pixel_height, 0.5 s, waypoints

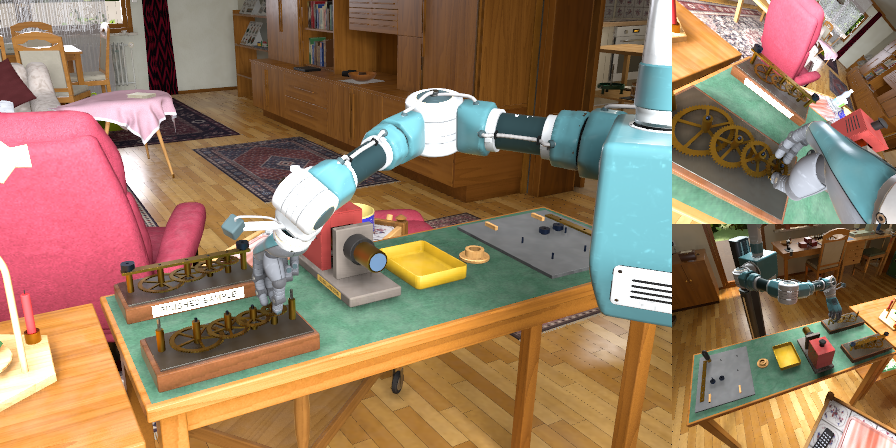R -108 479 972, 0 100 0, -45 0 89, 19, tips 15 30 125, 24 64 126, 6 64 126, -10 41 65, -21 39 59. Base. Camera 553, 0 34 94, 100 1 0

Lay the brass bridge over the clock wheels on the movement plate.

R271274119500500500533t500483500i500516500m500516500r500500500l500500501
